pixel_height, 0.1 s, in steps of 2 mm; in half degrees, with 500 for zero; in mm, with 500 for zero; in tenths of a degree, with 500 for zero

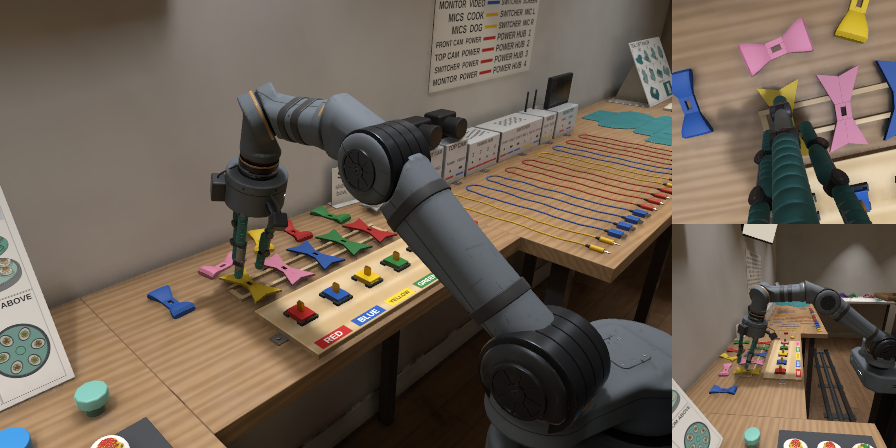R -163 469 835, -20 96 19, 27 -14 95, 38. Base. Camera 1383, 0 43 91, 100 0 0

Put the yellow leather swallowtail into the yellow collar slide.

R244262456500500500500 B500500500
